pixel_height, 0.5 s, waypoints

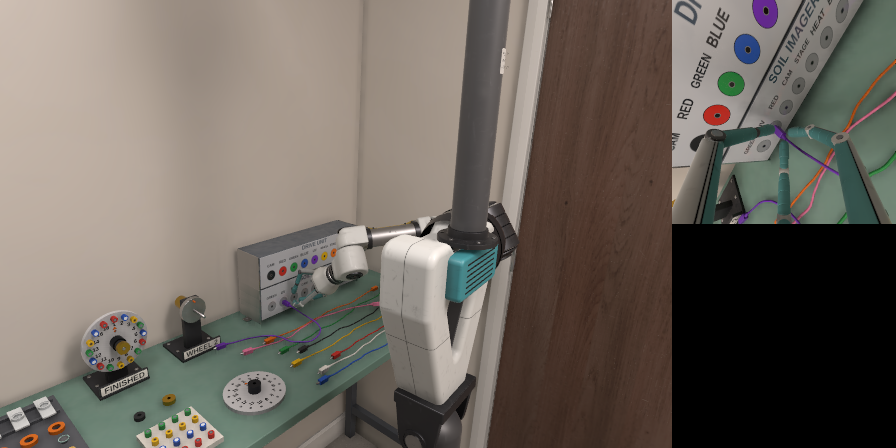R -109 641 1274, -56 63 54, 46 77 -44, 20, tips 0 -22 200, 11 7 200, -12 7 200. Base. Camera 716, 1 29 96, 100 -2 0

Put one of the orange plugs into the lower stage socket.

R327286092499565498499t500500500i500500500m500501499 B500500500
